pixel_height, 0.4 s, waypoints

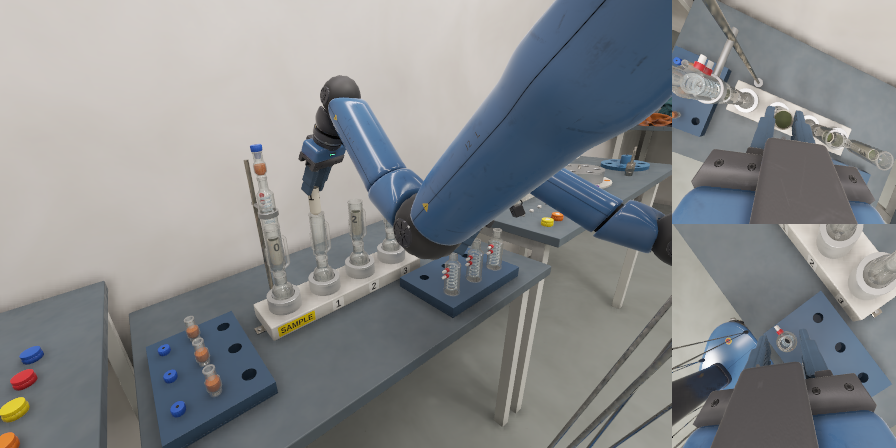R 249 368 694, -50 87 -6, -12 0 99, 43. L -75 209 744, -37 87 34, 68 0 73, 27. Camera 533, -4 39 92, 100 9 0

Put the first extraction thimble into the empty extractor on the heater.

R453251144500500500500 L314201284500501499499
